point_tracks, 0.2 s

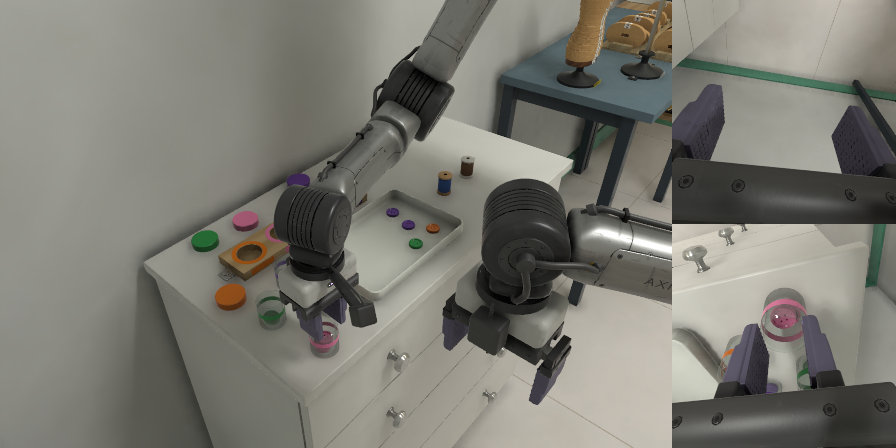R -18 131 747, 5 79 61, -72 45 -53, 32. L 175 144 582, 5 79 61, 72 39 -57, 94. Base. Camera 618, -5 -79 -61
0: (315.6, 251.9, 0.674)
1: (335.1, 307.6, 0.761)
2: (307.8, 327.9, 0.734)
10: (514.0, 274.9, 0.509)
11: (546.8, 386.3, 0.549)
12: (452.6, 329.7, 0.615)
base: (0.000, 0.000, 0.000)

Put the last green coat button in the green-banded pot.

0: (318.9, 244.8, 0.676)
1: (338.0, 301.2, 0.762)
2: (310.8, 321.2, 0.735)
